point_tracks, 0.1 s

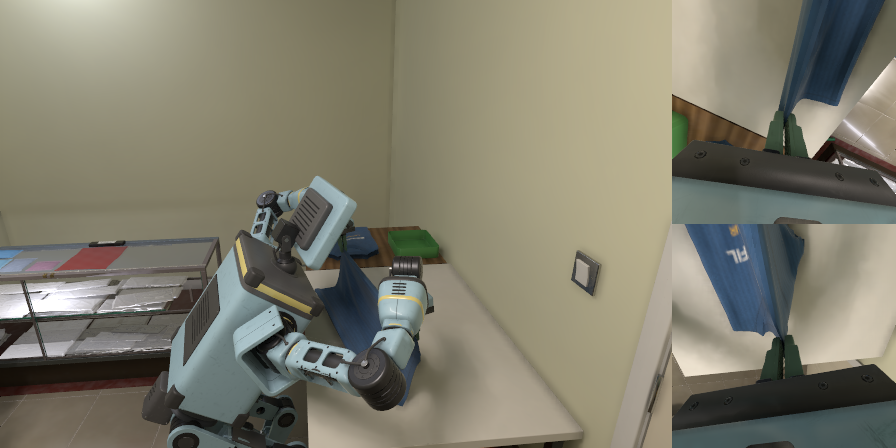R 212 307 1165, 14 92 37, 95 -23 22, 5. L 30 101 1735, 15 92 37, -95 24 -21, 5. Base. Camera 875, -1 -94 -34
0: (409.2, 297.8, 1.120)
1: (408.4, 336.5, 1.162)
2: (416.5, 333.8, 1.167)
10: (337.9, 220.7, 1.690)
11: (339.5, 248.4, 1.732)
12: (345.1, 246.9, 1.738)
base: (0.000, 0.000, 0.000)

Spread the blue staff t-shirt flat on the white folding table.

0: (400.5, 292.3, 1.105)
1: (400.5, 331.5, 1.147)
2: (409.5, 328.4, 1.153)
10: (331.4, 216.4, 1.677)
11: (333.4, 244.5, 1.720)
12: (339.7, 242.7, 1.725)
